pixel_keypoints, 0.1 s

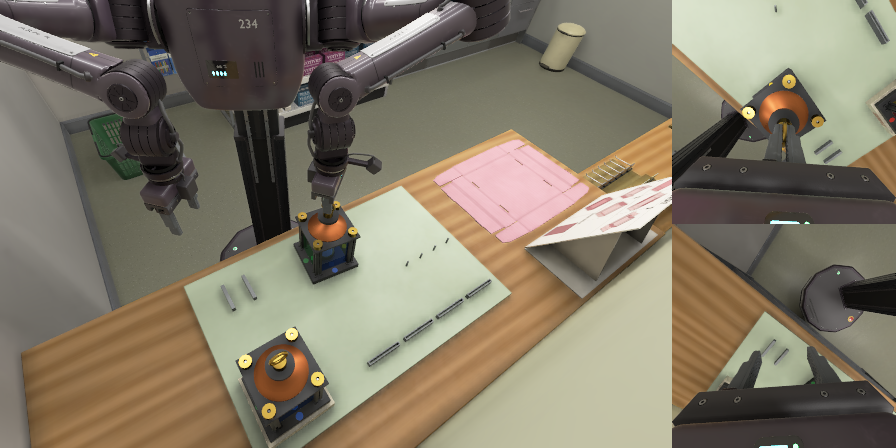R -319 -16 734, -5 62 78, 23 -75 62, 65. L -18 -40 796, -6 62 78, -27 74 -61, 5. Base. Camera 818, 6 -62 -78

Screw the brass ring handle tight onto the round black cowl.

R331425500 L494414499489475504494469496 B500500500
